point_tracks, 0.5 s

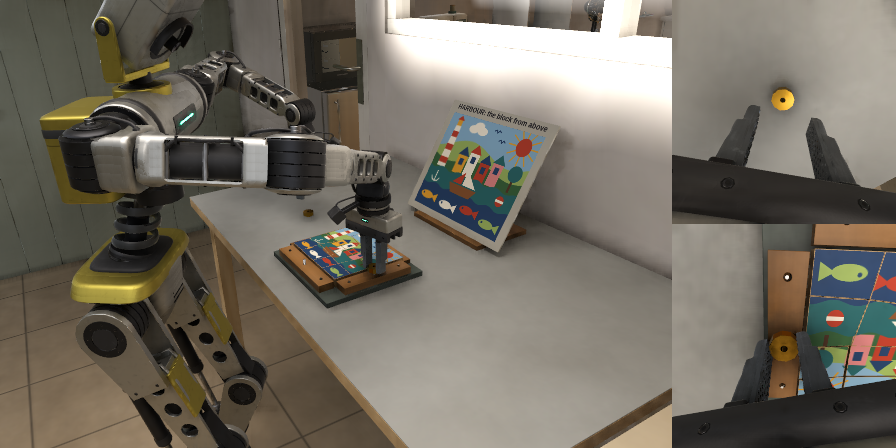R 78 82 1122, 4 91 42, -70 -27 66, 25. L -79 -87 1451, 5 91 42, -47 39 -79, 46. Base. Camera 601, -5 -91 -42
0: (372.2, 209.1, 1.072)
1: (381.5, 266.7, 1.107)
2: (364.9, 259.6, 1.137)
10: (301.5, 145.9, 1.400)
11: (298.3, 194.2, 1.424)
12: (311.1, 185.5, 1.477)
base: (0.000, 0.000, 0.000)

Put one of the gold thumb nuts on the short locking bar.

0: (371.9, 209.6, 1.072)
1: (374.0, 267.8, 1.106)
2: (372.3, 259.4, 1.138)
10: (301.7, 145.9, 1.400)
11: (298.4, 194.2, 1.424)
12: (311.2, 185.5, 1.477)
